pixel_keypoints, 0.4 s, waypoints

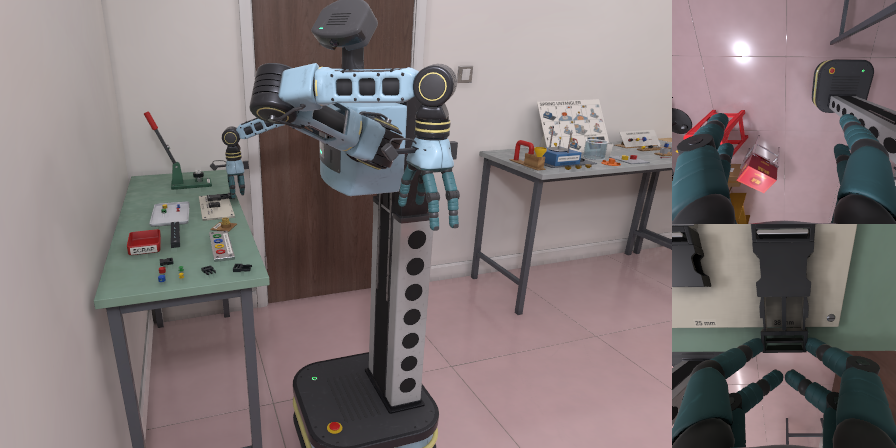R -384 -121 1901, 3 93 36, -30 -33 89, 40, tips 19 -28 131, 19 29 131, -19 8 126, -19 -9 126. L 166 -26 894, 0 93 36, -29 -34 89, 112, tips 19 66 131, 19 -66 131, -19 -66 131, -19 66 131. Base. Camera 590, 0 -93 -36

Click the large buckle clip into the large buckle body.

R391409496394456499393452493t500499500i500501500m500501500r500499500 L593380500574461500607495500 B500500500
